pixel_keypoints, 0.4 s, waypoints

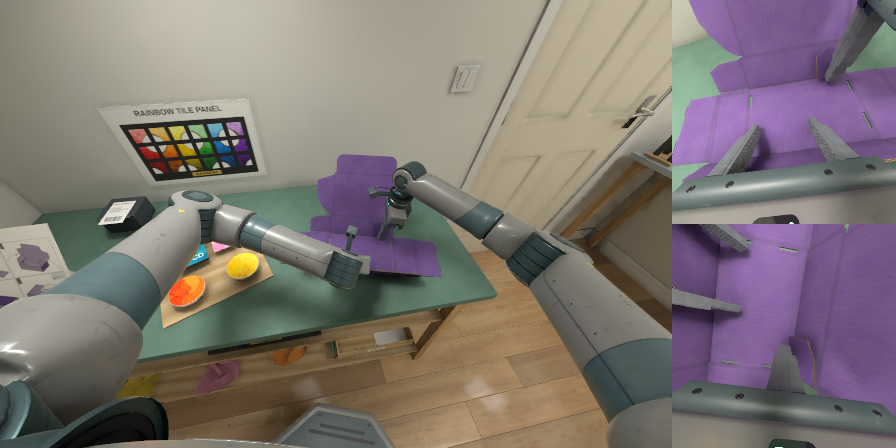R 159 43 831, -14 65 75, 10 -74 66, 0. L 35 110 775, 7 5 100, 99 8 -8, 90. Base. Head 9 46. Camera 653, 0 -69 -72

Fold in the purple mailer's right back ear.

R574483459557522460556512468 L508557510528554507492548509 E499500
